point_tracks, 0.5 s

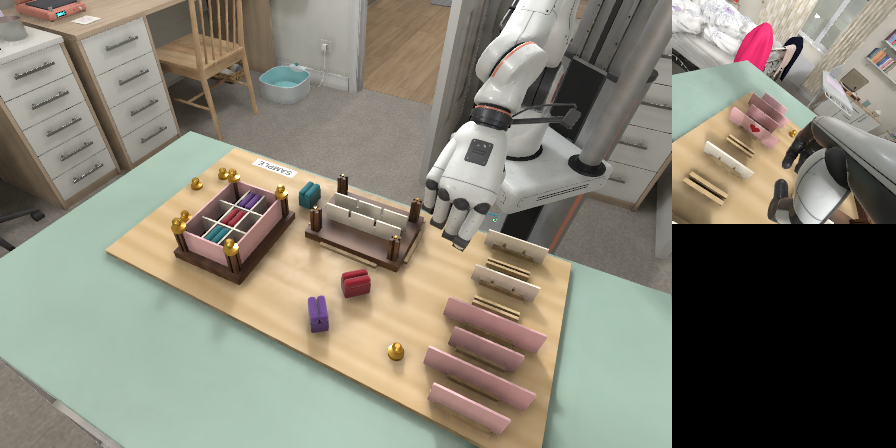R 226 23 730, -2 72 69, -47 61 -64, 10, tips 24 42 154, 26 84 156, 9 62 105, -14 57 93, -30 56 85. Camera 632, 1 -71 -70
0: (479.5, 182.7, 0.646)
1: (463.7, 230.4, 0.739)
2: (459.1, 240.9, 0.720)
3: (0.024, 0.042, 0.154)
4: (0.026, 0.084, 0.156)
5: (0.009, 0.062, 0.105)
6: (-0.014, 0.057, 0.093)
7: (-0.030, 0.056, 0.085)

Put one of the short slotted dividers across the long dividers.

0: (510.3, 200.3, 0.638)
1: (490.3, 247.2, 0.730)
2: (487.4, 255.8, 0.715)
3: (0.025, 0.048, 0.154)
4: (0.026, 0.085, 0.157)
5: (0.009, 0.062, 0.106)
6: (-0.014, 0.057, 0.094)
7: (-0.029, 0.056, 0.085)
